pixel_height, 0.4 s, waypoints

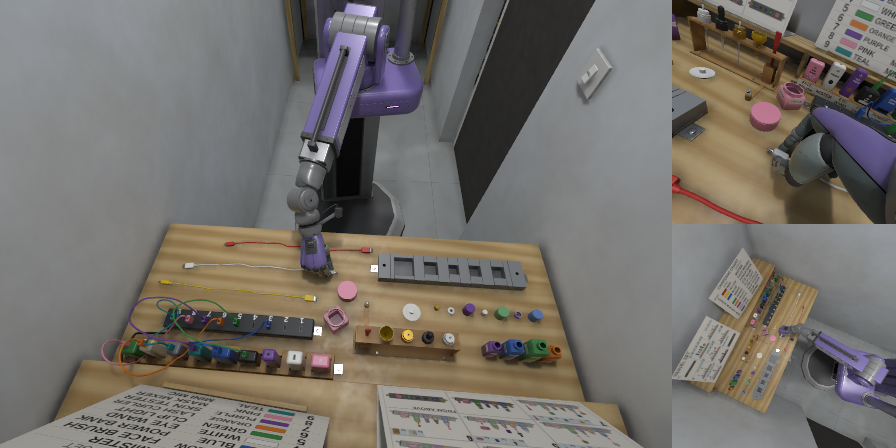R -34 877 416, 32 95 -3, -8 -1 -100, 0, tips 16 40 121, 16 63 122, 7 33 70, -8 29 64, -17 31 56. Base. Camera 891, -2 83 55, 100 2 0

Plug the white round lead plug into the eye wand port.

R329269013500500500500t500497500i500501500m500500500r500500499l500500501
